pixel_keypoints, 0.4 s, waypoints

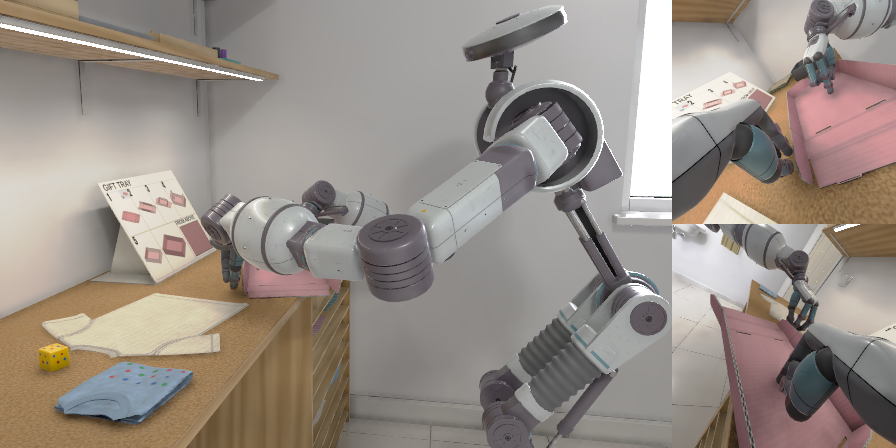R -127 118 1685, -15 98 -9, -50 -16 -85, 0, tips 30 55 100, 26 59 153, 8 54 93. L -256 133 1469, -7 89 45, 23 45 -86, 8, tips 22 -41 154, 30 -67 155, 6 -71 155. Base. Camera 428, 0 -98 -17

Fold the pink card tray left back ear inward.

R462500500457562501453561501t500500500i500501500m500500501 L400516498401583500400576496t500491500i500503500m500507500
